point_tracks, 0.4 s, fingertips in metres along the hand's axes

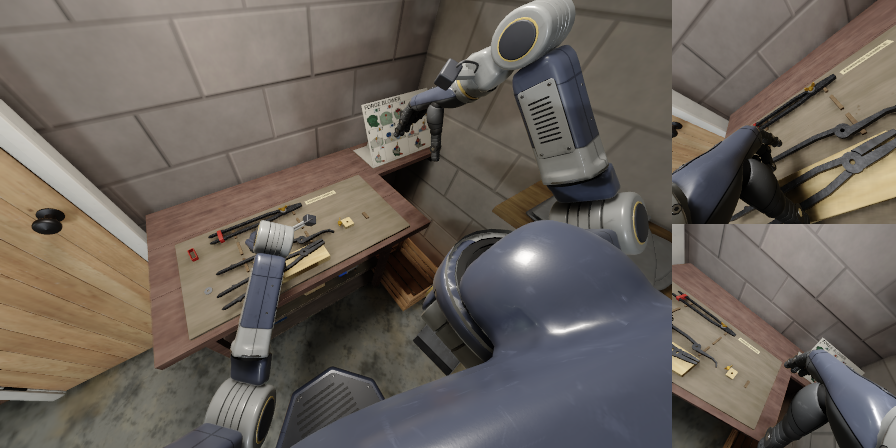R 181 -183 506, 0 64 77, -51 -66 55, 96, tips 15 -12 123, 21 106 124, 4 106 125, -13 107 122, -28 104 102. L -184 87 666, -1 64 77, 62 61 -50, 68, tips 15 10 124, 16 -103 125, 6 -42 78, -10 -40 66, -21 -39 60. Base. Camera 668, 0 -64 -77
0: (432.9, 82.4, 0.414)
1: (434.3, 154.7, 0.474)
2: (398.1, 130.8, 0.538)
3 thumb: (0.015, -0.012, 0.123)
4 index: (0.021, 0.106, 0.124)
5 middle: (0.004, 0.106, 0.125)
6 ring: (-0.013, 0.107, 0.122)
7 little: (-0.028, 0.104, 0.102)
10: (263.6, 227.0, 0.574)
11: (280.3, 262.5, 0.644)
12: (266.1, 242.6, 0.688)
13 thumb: (0.015, 0.010, 0.124)
14 index: (0.016, -0.103, 0.125)
15 middle: (0.006, -0.042, 0.078)
16 ring: (-0.010, -0.040, 0.066)
17 little: (-0.021, -0.039, 0.060)
base: (0.000, 0.000, 0.000)

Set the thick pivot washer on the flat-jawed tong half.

0: (433.0, 82.4, 0.414)
1: (434.4, 154.7, 0.474)
2: (398.1, 130.8, 0.538)
10: (259.5, 228.0, 0.571)
11: (275.8, 262.2, 0.644)
12: (263.5, 244.7, 0.682)
13 thumb: (0.015, 0.000, 0.125)
14 index: (0.015, -0.093, 0.126)
15 middle: (0.006, -0.043, 0.074)
16 ring: (-0.010, -0.041, 0.066)
